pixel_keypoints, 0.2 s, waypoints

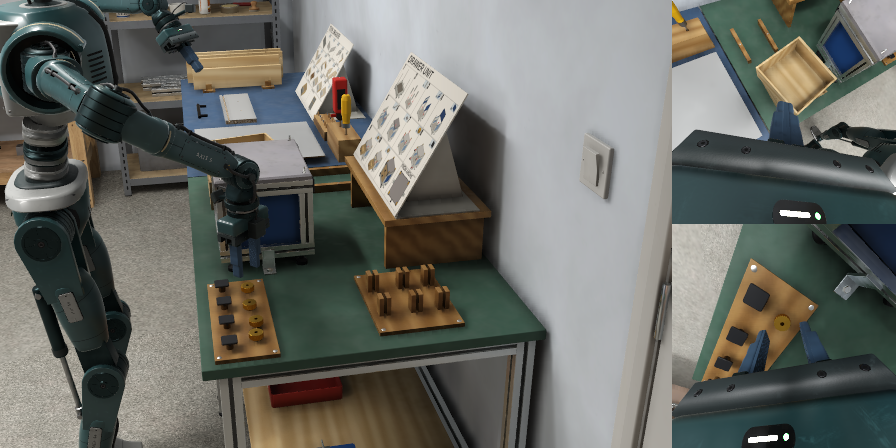R -186 87 1665, 2 91 42, 55 -36 76, 44. L -379 -430 2201, 57 82 1, -49 35 -80, 0. Base. Camera 1641, -2 -91 -41

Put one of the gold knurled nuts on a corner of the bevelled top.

R408489502400577501420559502 L337212500358267498365264501 B500500500
